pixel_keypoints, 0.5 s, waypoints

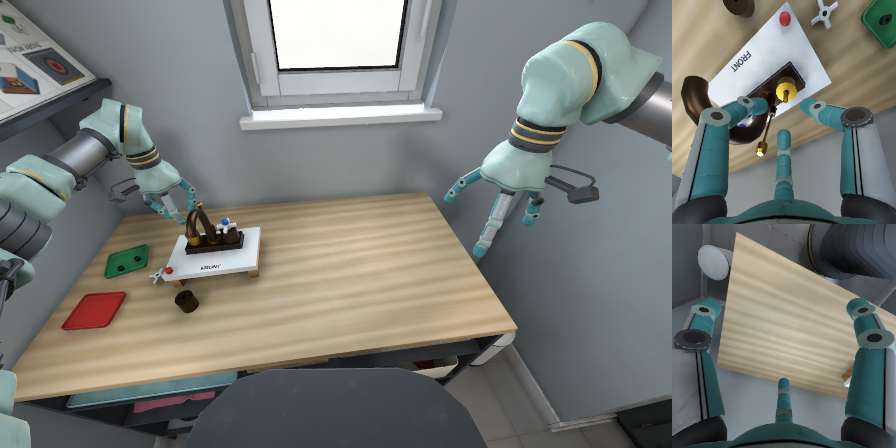R 277 -7 453, 0 73 69, -100 1 -1, 142, tips 0 -82 147, 71 41 147, -71 41 147. L -416 -28 650, 4 72 69, -100 5 1, 43, tips 0 30 146, 25 -15 146, -26 -15 147. Base. Camera 628, 0 -72 -69

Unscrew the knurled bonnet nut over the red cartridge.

R681406499 L334463586345513576366511577t500500500i500500500m500500500 B500500500
